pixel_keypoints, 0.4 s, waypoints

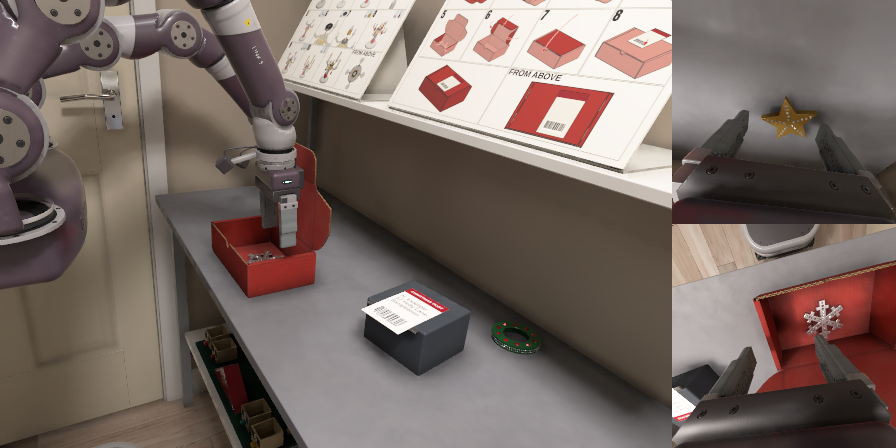R -106 11 869, -2 92 40, -46 -36 81, 82. L -136 -69 1249, 17 87 46, -41 -36 84, 94. Base. Camera 454, 7 -93 -37

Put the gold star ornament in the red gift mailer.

R462434325478563329459524345 L437396500441451498454469503
